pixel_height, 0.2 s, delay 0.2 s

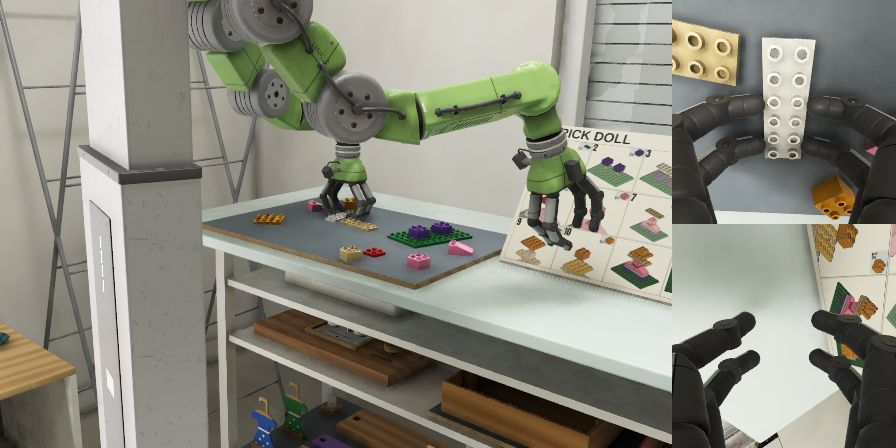R 396 293 1116, 38 92 14, 81 -40 43, 44, tips 18 -30 147, 18 30 146, -18 30 146, -18 -30 146. L 32 406 1640, 0 100 0, -78 0 62, 29, tips 18 23 131, 18 -22 131, -18 -22 131, -18 22 131. Base. Camera 416, 0 25 97, 100 -2 0

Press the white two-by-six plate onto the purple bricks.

R571230122500500500501t500500500i500500500m500500500r500500500 L346213019501500499482t500493496i500512494m500512494r500488494 B500500500
